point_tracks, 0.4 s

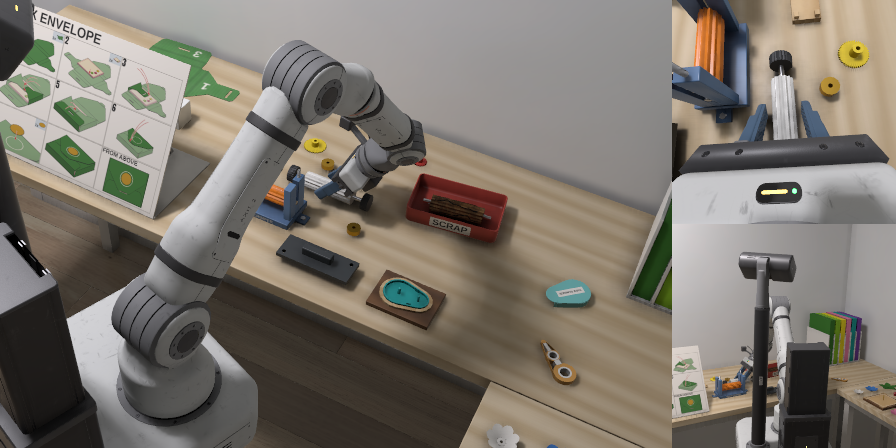R -15 -78 1753, -62 31 73, 46 -61 65, 46. Base. Camera 1205, 6 -71 -70
0: (366.6, 161.7, 1.666)
1: (319.5, 193.4, 1.731)
2: (335.1, 173.8, 1.774)
base: (0.000, 0.000, 0.000)

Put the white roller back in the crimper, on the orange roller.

0: (365.8, 163.6, 1.669)
1: (322.4, 190.9, 1.744)
2: (331.4, 179.6, 1.769)
